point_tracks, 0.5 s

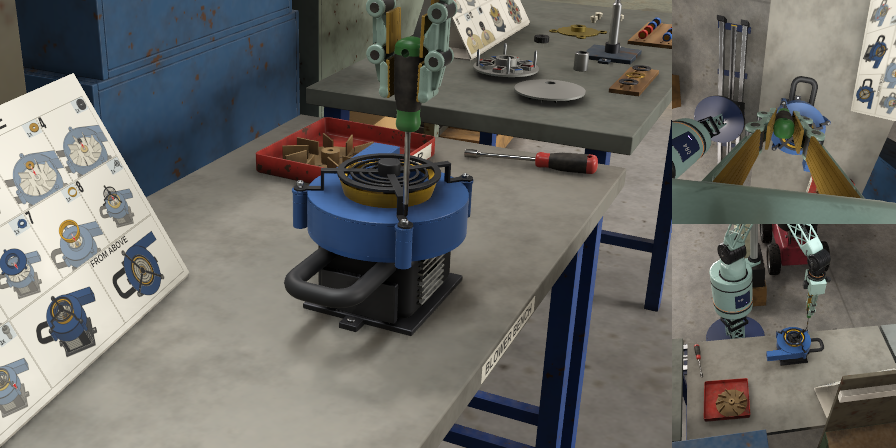R 78 -160 1068, 0 92 40, -90 -18 41, 30. Base. Camera 603, 0 -92 -40
0: (411.9, -40.8, 1.020)
1: (430.2, 76.6, 1.058)
2: (386.7, 71.0, 1.078)
base: (0.000, 0.000, 0.000)

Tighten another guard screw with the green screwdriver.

0: (411.8, -33.3, 1.022)
1: (416.5, 79.7, 1.073)
2: (399.5, 81.5, 1.067)
